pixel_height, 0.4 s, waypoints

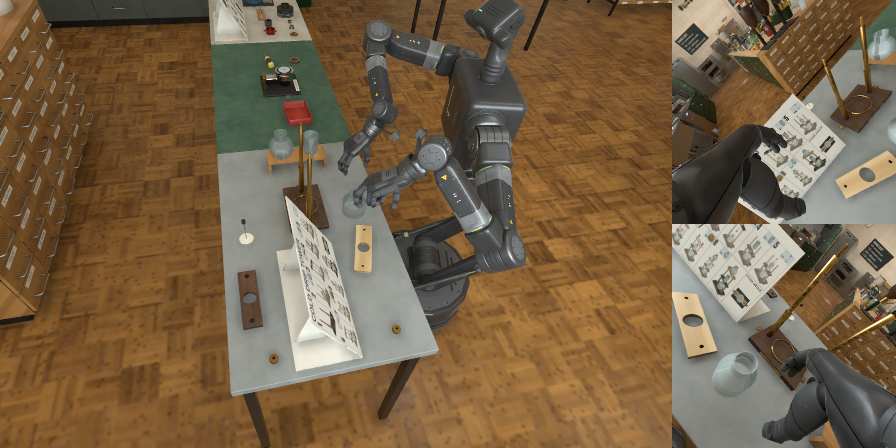R 126 950 1099, 0 100 0, -87 0 -50, 75, tips 15 2 125, 24 92 126, 6 92 125, -10 40 66, -21 39 60. L 154 756 734, 0 100 0, 100 0 -5, 76, tips 15 -1 124, 23 -92 126, 6 -92 125, -10 -40 66, -22 -39 60. Base. Camera 1101, 4 76 65, 100 -6 0

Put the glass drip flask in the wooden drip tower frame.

R356182146500477500501t500500500i500500500m500500500r500499500l500499500 L376203344500501500499t500500500i500500500m500500500r500501500l500500498
